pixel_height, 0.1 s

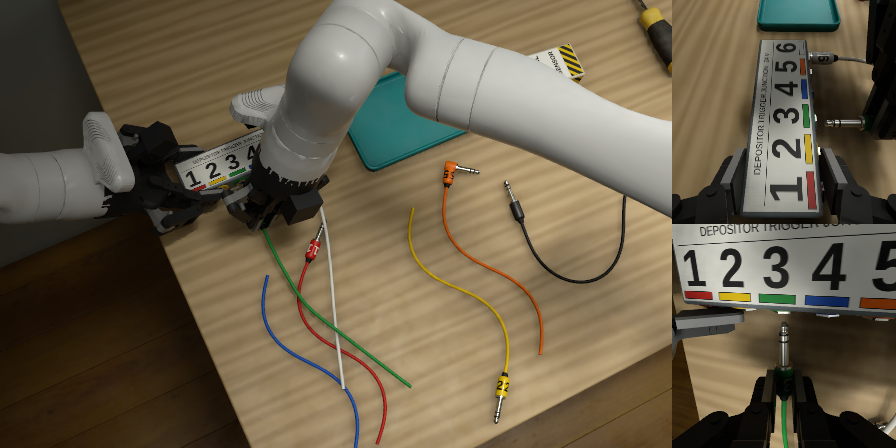R -53 845 297, -27 95 -14, 86 31 42, 11. L -135 848 346, 69 64 34, 44 0 -90, 53. Camera 885, 4 95 32, 100 -4 0

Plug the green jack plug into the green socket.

R262211040500501500489 L195174036500500500490
